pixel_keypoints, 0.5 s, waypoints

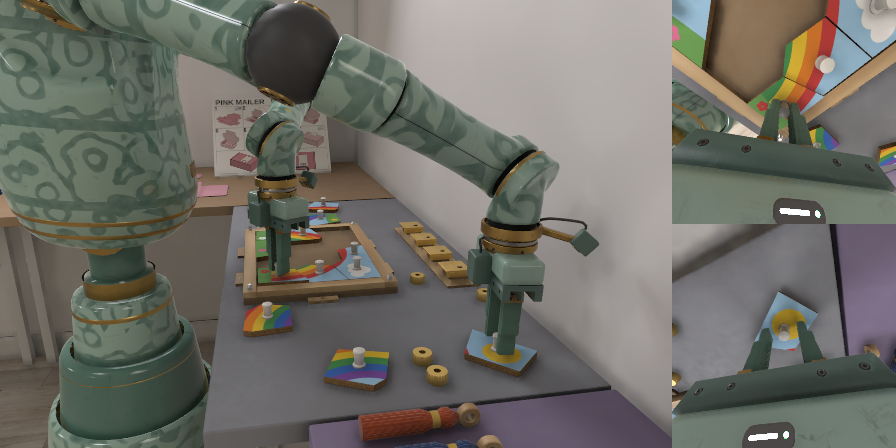R 209 143 642, 0 96 29, 2 29 -96, 36. L -96 69 847, 0 96 28, 66 21 -72, 14. Base. Camera 357, -1 -96 -29

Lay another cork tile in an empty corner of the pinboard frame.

R671535502658661476664672529 L439461501450569494434558507
